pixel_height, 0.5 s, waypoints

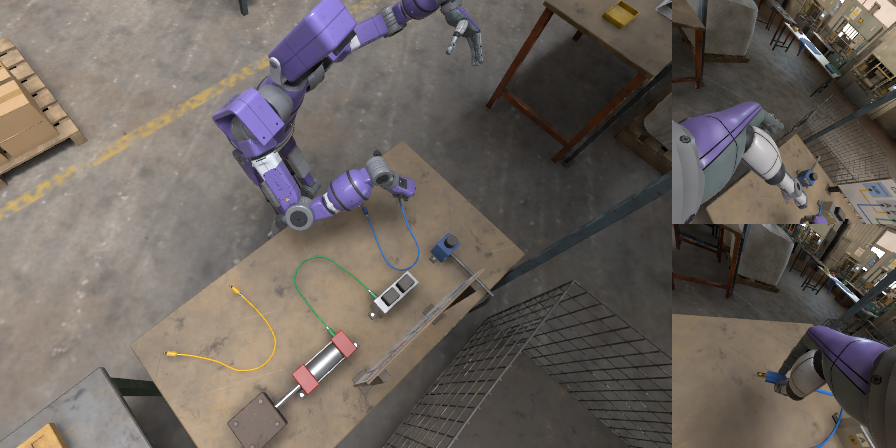R 307 1244 661, 2 100 5, 100 -2 -4, 2, tips 14 34 124, 16 58 126, 6 45 62, -10 43 56. L 455 890 964, -8 45 -89, -94 -33 -8, 96, tips 15 12 123, 21 -106 124, 4 -106 125, -13 -107 122. Base. Camera 1404, 6 92 40, 100 -6 0

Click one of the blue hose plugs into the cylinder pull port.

R377215175501553500498t507535483i507465481m500500500r500500500 L464055514500500500500 B500500500
